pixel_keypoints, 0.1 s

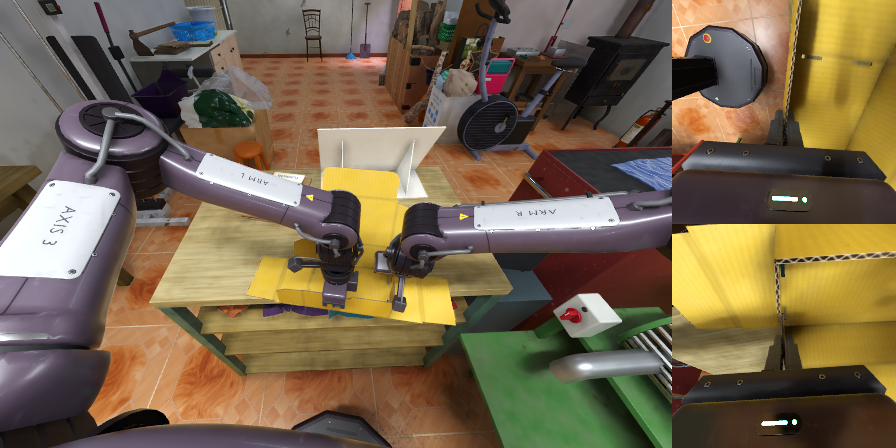R 151 118 638, 7 28 96, -99 -7 9, 4. L 1 187 585, -1 71 70, 13 -70 71, 3. Base. Head 9 46. Camera 605, 0 -70 -72

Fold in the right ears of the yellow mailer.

R562548551559563538547562538 L502557530502590532501607525 B500500500
